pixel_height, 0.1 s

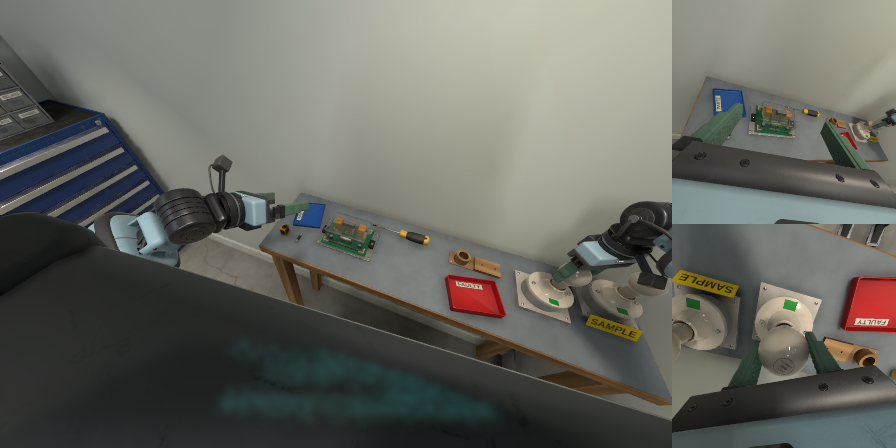R 599 516 275, 0 100 -1, -100 0 -9, 58. L -118 360 386, 61 44 66, 79 -27 -55, 110. Base. Camera 641, 0 75 66, 100 0 0

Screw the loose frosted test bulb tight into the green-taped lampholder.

R571275125500501500496 L285200280 B500500500
